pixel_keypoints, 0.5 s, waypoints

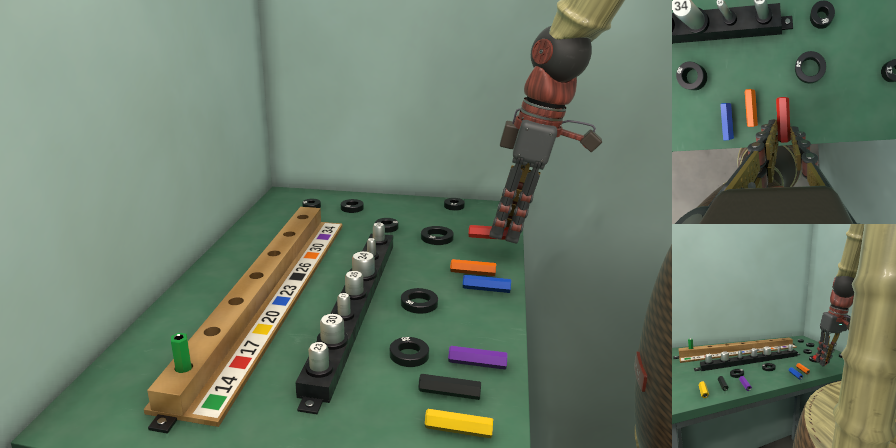R 278 2 995, -16 89 43, 28 -38 88, 20. Camera 1268, -3 -92 -40

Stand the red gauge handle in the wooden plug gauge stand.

R598369461593490417605488411
